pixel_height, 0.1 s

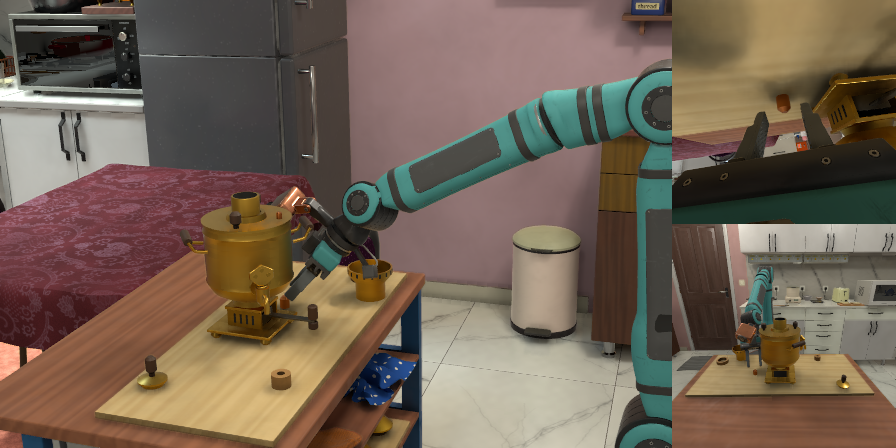R -100 671 1693, -66 74 10, -15 0 -99, 42. Camera 722, -1 31 95, 100 3 0

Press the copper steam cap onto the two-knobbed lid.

R286296033
